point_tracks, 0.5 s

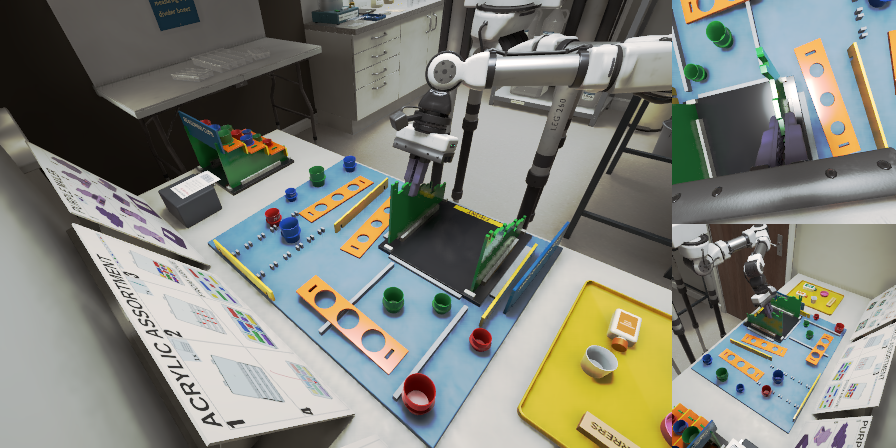R 155 -72 686, -19 89 42, -70 -42 58, 5. Base. Camera 554, -9 -75 -66
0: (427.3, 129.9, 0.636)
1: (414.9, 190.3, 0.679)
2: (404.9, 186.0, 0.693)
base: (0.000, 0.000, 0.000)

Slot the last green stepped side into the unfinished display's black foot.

0: (427.5, 133.0, 0.642)
1: (414.4, 192.2, 0.687)
2: (406.4, 188.7, 0.699)
